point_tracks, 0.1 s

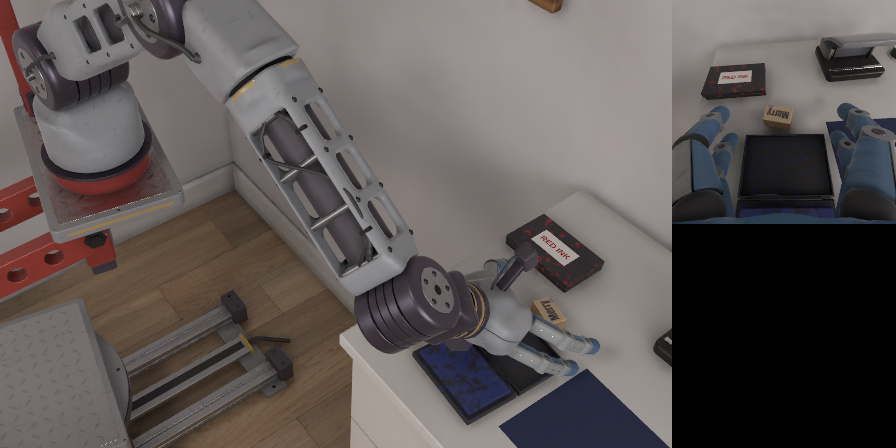R 240 109 894, 69 13 71, 51 61 -60, 121, tips 18 -69 147, 18 68 147, -18 66 148, -18 -66 148. Base. Camera 762, 0 -70 -71
0: (481.5, 310.6, 0.809)
1: (498.9, 276.4, 0.937)
2: (579.0, 357.7, 0.852)
3: (0.018, -0.069, 0.147)
4: (0.018, 0.068, 0.147)
5: (-0.018, 0.066, 0.148)
6: (-0.018, -0.066, 0.148)
base: (0.000, 0.000, 0.000)

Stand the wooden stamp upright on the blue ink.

0: (487.9, 287.0, 0.784)
1: (508.0, 250.6, 0.909)
2: (591.6, 332.3, 0.824)
4: (0.018, 0.067, 0.147)
5: (-0.018, 0.068, 0.147)
6: (-0.018, -0.067, 0.148)
